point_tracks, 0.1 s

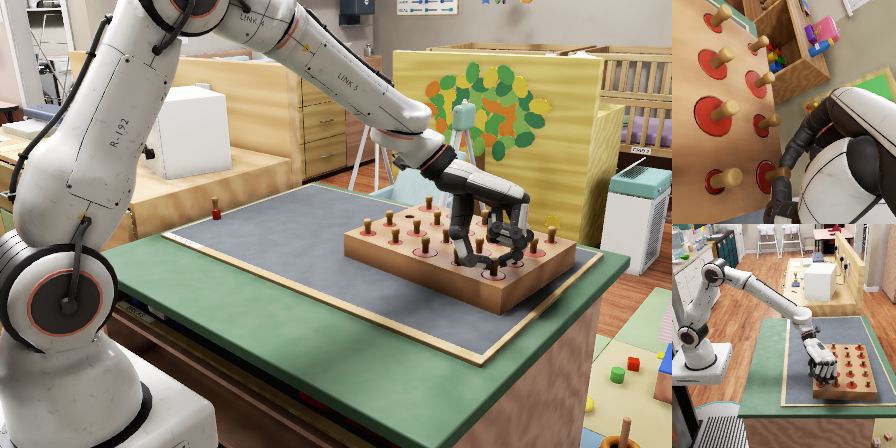R 268 75 973, 14 99 2, 99 -14 9, 2, tips 25 48 154, 26 80 157, 9 64 89, -14 60 79, -31 59 72. Base. Camera 494, -3 -94 -35
0: (487.2, 196.8, 0.970)
1: (490.4, 269.5, 0.972)
2: (503.2, 267.5, 0.974)
3: (0.025, 0.048, 0.154)
4: (0.026, 0.080, 0.157)
5: (0.009, 0.064, 0.089)
6: (-0.014, 0.060, 0.079)
7: (-0.031, 0.059, 0.072)
base: (0.000, 0.000, 0.000)

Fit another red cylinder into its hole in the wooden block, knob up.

0: (486.8, 196.8, 0.971)
1: (490.7, 269.4, 0.973)
2: (502.3, 267.6, 0.974)
3: (0.025, 0.052, 0.152)
4: (0.026, 0.077, 0.155)
7: (-0.030, 0.059, 0.072)
